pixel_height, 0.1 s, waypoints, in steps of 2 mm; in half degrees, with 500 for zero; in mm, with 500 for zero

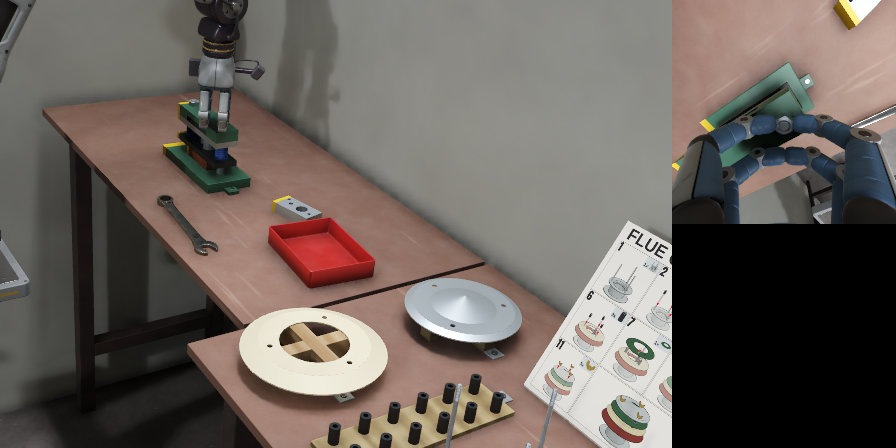R -171 672 1694, -1 100 0, 4 0 -100, 13, tips 19 -14 130, 18 15 131, -18 7 127, -18 -6 127. Camera 1650, 5 45 89, 99 -10 0

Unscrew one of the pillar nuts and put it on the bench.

R213128489500437500487t499508495i500484491m500493496r500507496
